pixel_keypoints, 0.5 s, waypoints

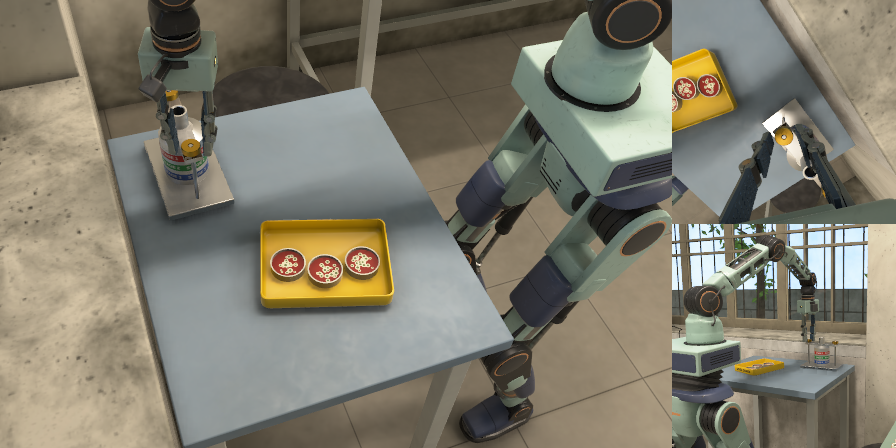R -221 -127 1094, -6 63 78, -100 -5 -4, 39. Base. Camera 929, 5 -63 -78

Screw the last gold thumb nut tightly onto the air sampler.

R346281500366357514342391485 B500500500
